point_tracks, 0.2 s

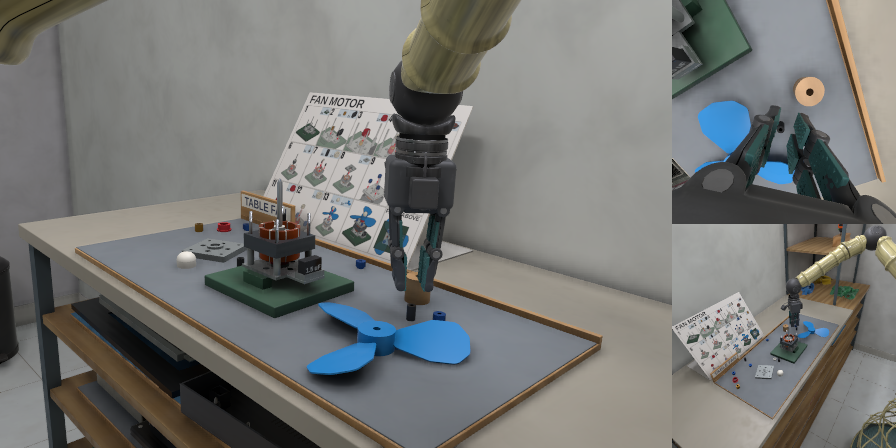R 99 61 780, -3 97 26, 100 3 3, 21. Camera 326, 3 -97 -26
0: (418.2, 178.8, 0.749)
1: (395.8, 270.1, 0.779)
2: (427.6, 271.0, 0.780)

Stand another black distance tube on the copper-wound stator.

0: (417.1, 188.6, 0.752)
1: (394.9, 279.2, 0.782)
2: (426.5, 280.0, 0.784)
